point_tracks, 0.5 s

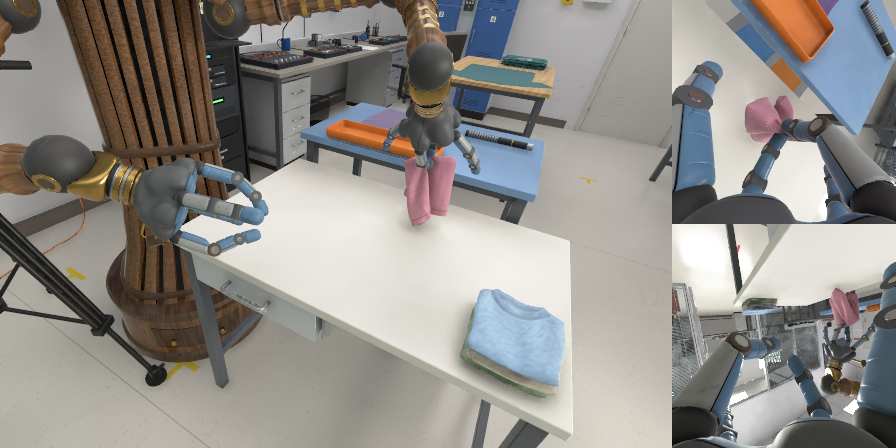R -138 -4 579, 90 29 32, 27 -96 10, 21, tips 0 -20 178, 146 0 157, 0 21 179, -146 0 157. L 235 -169 862, 24 40 89, 44 -86 27, 0, tips 0 9 178, 115 0 177, -5 -11 178, -115 0 177. Base. Camera 1231, 6 -82 -57
0: (179.3, 198.7, 0.540)
1: (250.0, 232.5, 0.576)
2: (257.2, 209.1, 0.581)
3: (0.000, -0.020, 0.178)
4: (0.146, 0.000, 0.157)
5: (0.000, 0.021, 0.179)
6: (-0.146, 0.000, 0.157)
10: (428.2, 125.2, 0.756)
11: (429.4, 152.9, 0.865)
12: (426.5, 159.3, 0.860)
13: (0.000, 0.009, 0.178)
14: (0.115, 0.000, 0.177)
15: (-0.005, -0.011, 0.178)
16: (-0.115, 0.000, 0.177)
base: (0.000, 0.000, 0.000)

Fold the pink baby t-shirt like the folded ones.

0: (179.2, 198.7, 0.540)
1: (249.9, 232.6, 0.576)
2: (257.2, 209.0, 0.581)
4: (0.146, 0.000, 0.158)
5: (0.000, 0.020, 0.179)
6: (-0.147, 0.000, 0.157)
10: (421.2, 138.2, 0.743)
11: (423.7, 164.0, 0.852)
12: (420.8, 170.6, 0.847)
13: (0.000, -0.014, 0.161)
15: (0.000, 0.024, 0.152)
16: (-0.116, 0.000, 0.177)
